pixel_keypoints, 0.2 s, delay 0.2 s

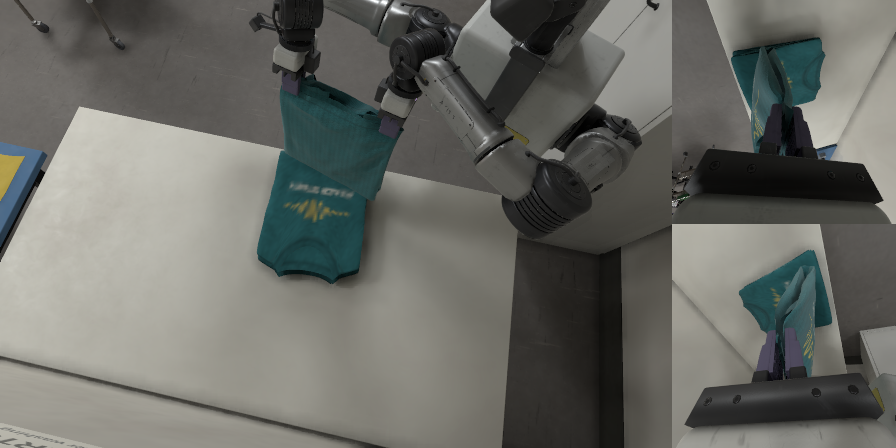R -92 -298 898, -16 54 83, 41 -73 55, 8. L 114 -201 871, -16 55 82, -41 72 -56, 10. Base. Camera 1138, 3 -34 -94

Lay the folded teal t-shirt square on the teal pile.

R447220499447294513450283506 L561270512548340525551328517 B500500500
